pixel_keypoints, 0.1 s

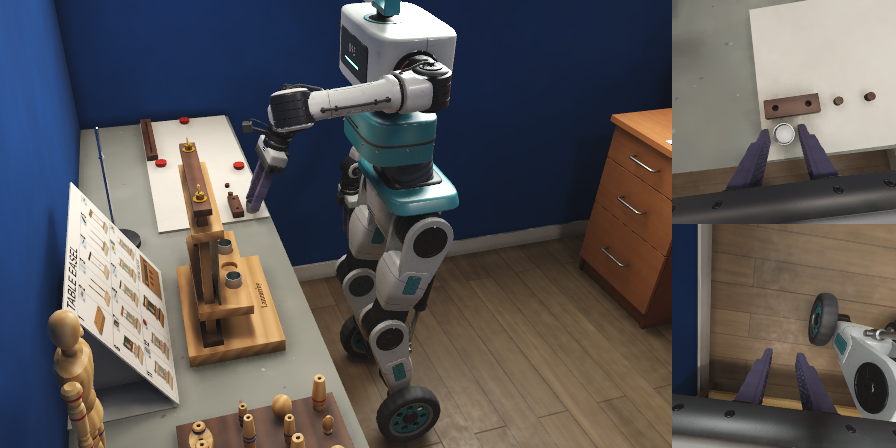R 43 29 2300, -3 84 54, 29 52 -80, 36. L -221 -62 1737, -38 84 40, -32 -52 79, 43. Base. Camera 1728, 3 -84 -54

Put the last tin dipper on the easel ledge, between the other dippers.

R512467500 L432406500416458497419471503 B500500500
